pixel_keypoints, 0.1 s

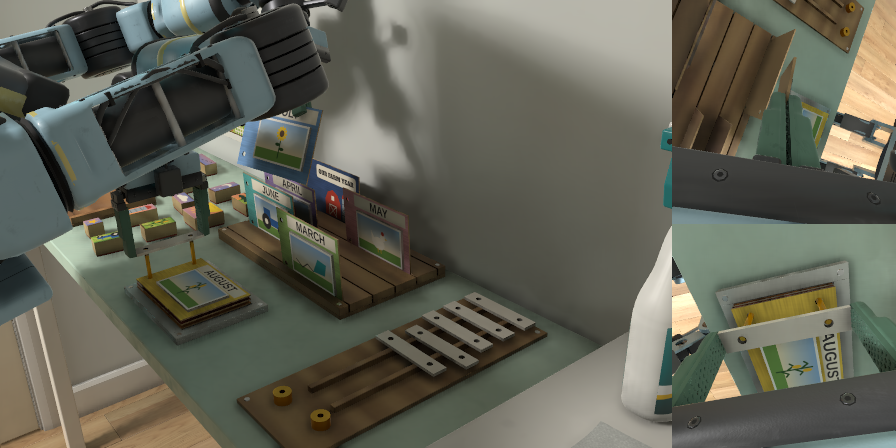R -244 19 1047, 4 92 40, 81 -27 53, 103. L -48 -163 1009, 17 96 -21, -67 -5 -74, 1. Base. Camera 1278, -5 -92 -39

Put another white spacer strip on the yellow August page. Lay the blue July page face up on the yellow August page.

R321408503294543505369509502 L452209500459323498471327502 B500500500
